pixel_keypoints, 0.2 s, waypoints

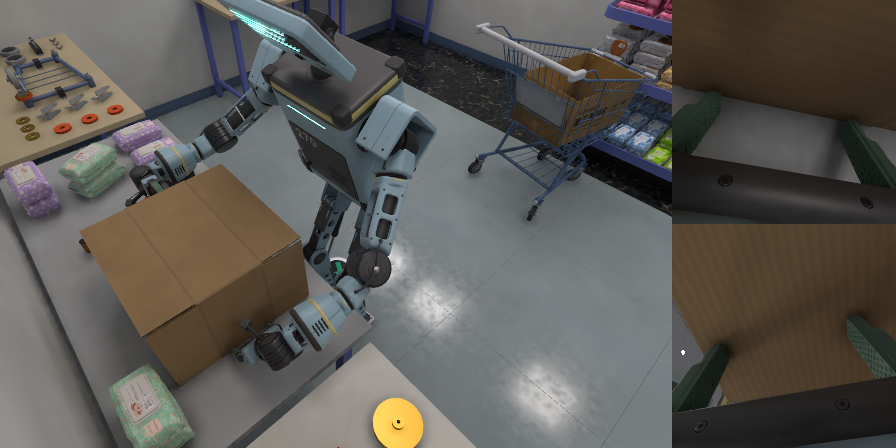R -536 -51 1304, 65 52 -56, 4 71 70, 110. L -239 332 1174, -45 12 89, 75 -48 45, 110. Base. Camera 1098, -1 -68 -73

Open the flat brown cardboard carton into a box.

R318447500326452499339498506 L429679500435650500397691500 B500500500
